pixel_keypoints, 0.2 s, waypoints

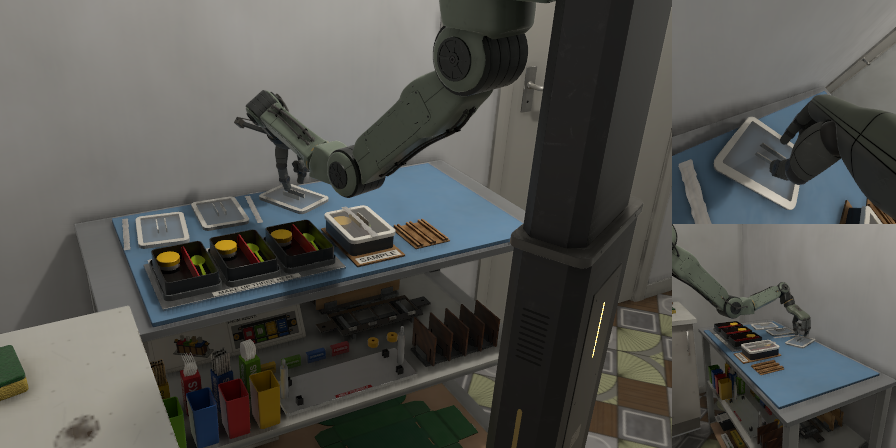R -112 -116 1816, -1 89 45, 62 -35 71, 18, tips 19 30 149, 20 82 150, 8 52 89, -14 48 80. Base. Camera 1599, 1 -89 -45

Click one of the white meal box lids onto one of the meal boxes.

R457379504454445505461440502t500500500i500500500m500500500r500500500
